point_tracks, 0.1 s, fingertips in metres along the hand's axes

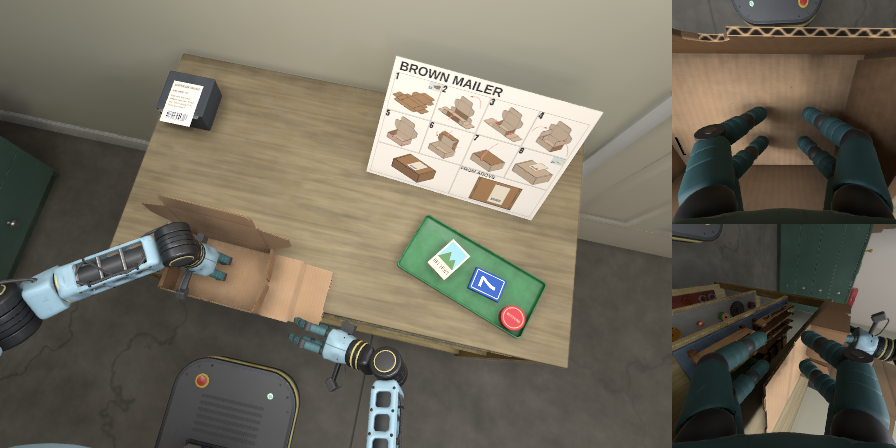R -74 242 984, -82 -20 54, -48 -29 -83, 35, tips 19 -25 131, 19 26 131, -19 25 131, -19 -25 131. L -295 99 1014, 0 27 96, -97 -24 7, 36, tips 19 27 131, 19 -26 131, -19 -26 131, -19 24 131. Base. Camera 1840, 0 -27 -96
0: (346.1, 348.6, 0.919)
1: (308.6, 330.7, 1.007)
2: (295.5, 328.5, 0.961)
3 thumb: (0.019, -0.025, 0.131)
4 index: (0.019, 0.026, 0.131)
5 middle: (-0.019, 0.025, 0.131)
6 ring: (-0.019, -0.025, 0.131)
10: (192.7, 254.8, 0.898)
11: (197.4, 262.2, 1.016)
12: (220.2, 268.3, 1.012)
13 thumb: (0.019, 0.027, 0.131)
14 index: (0.019, -0.026, 0.131)
15 middle: (-0.019, -0.026, 0.131)
16 ring: (-0.019, 0.024, 0.131)
base: (0.000, 0.000, 0.000)

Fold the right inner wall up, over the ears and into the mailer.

0: (345.2, 344.3, 0.887)
1: (306.7, 326.2, 0.975)
2: (293.0, 323.6, 0.929)
10: (193.3, 255.6, 0.907)
11: (198.3, 263.1, 1.024)
12: (220.5, 268.9, 1.021)
13 thumb: (0.019, 0.026, 0.132)
14 index: (0.019, -0.025, 0.132)
15 middle: (-0.019, -0.025, 0.131)
16 ring: (-0.019, 0.022, 0.130)
